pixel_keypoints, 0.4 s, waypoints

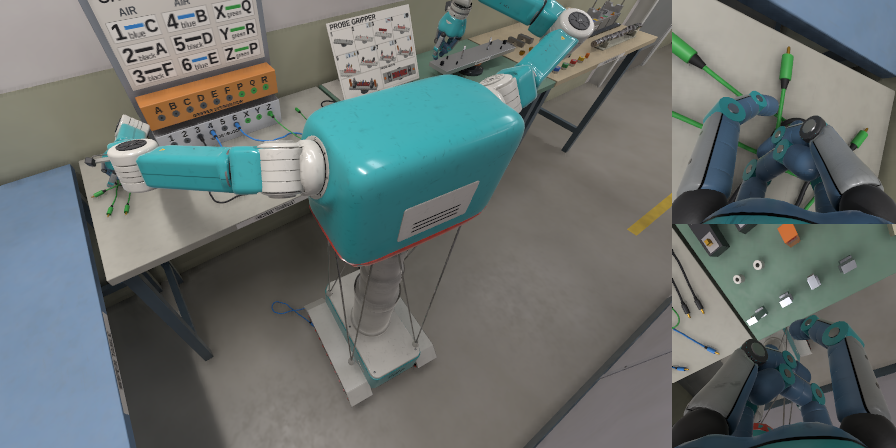R 340 -559 1066, -16 50 85, 71 66 -25, 0, tips 0 17 96, 15 0 123, 0 -16 70, -15 0 123. L -698 -137 1006, -64 56 53, -75 -30 -58, 0, tips 0 -17 96, 15 0 123, 0 16 70, -16 0 123. Base. Camera 1597, 1 -62 -78

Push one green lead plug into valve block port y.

R619190500t500506488i500500500m500499507r500500500 L288401513273437511280441511t500493489i501500500m500501507r500500499
